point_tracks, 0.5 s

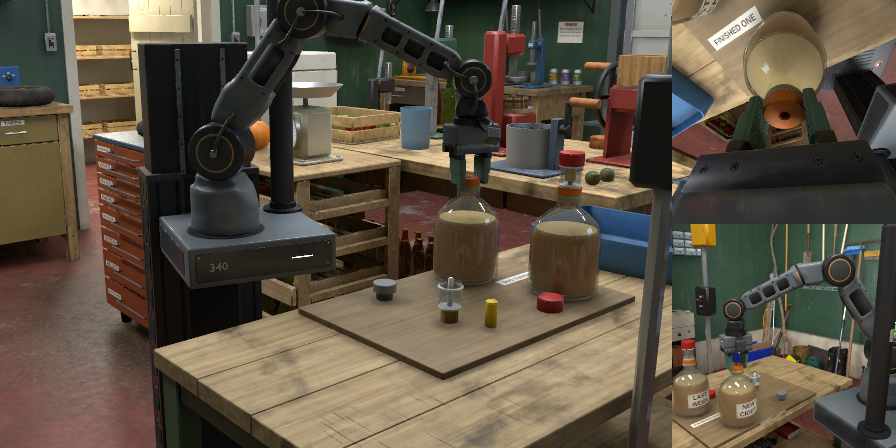R 258 -90 1499, 1 97 25, -92 11 -38, 40. Camera 497, 0 -97 -25
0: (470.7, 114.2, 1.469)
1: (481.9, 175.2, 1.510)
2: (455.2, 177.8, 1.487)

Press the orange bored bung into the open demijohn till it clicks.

0: (470.7, 127.7, 1.474)
1: (479.4, 188.4, 1.514)
2: (457.2, 190.6, 1.494)
